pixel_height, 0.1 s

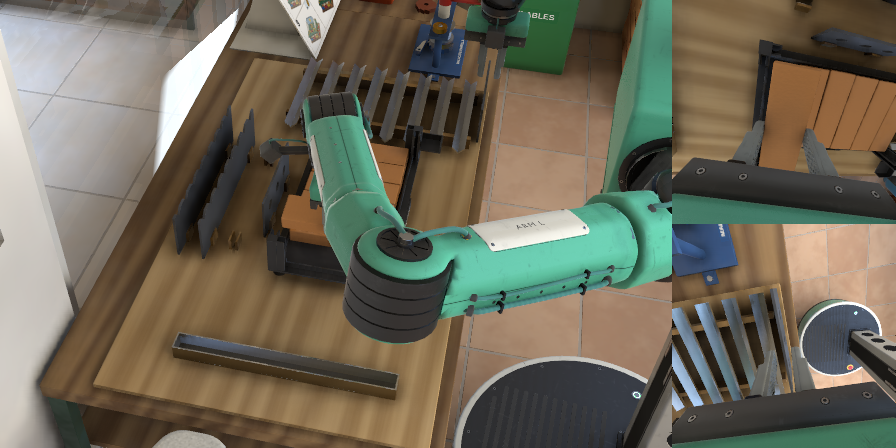R 311 1000 1425, 0 100 0, 98 0 -20, 20. L 17 976 1006, 3 99 15, 21 -15 96, 50. Base. Camera 1121, 1 71 71, 100 -2 0

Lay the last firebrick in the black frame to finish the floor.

R489069121 L333219131502499499490 B500500500
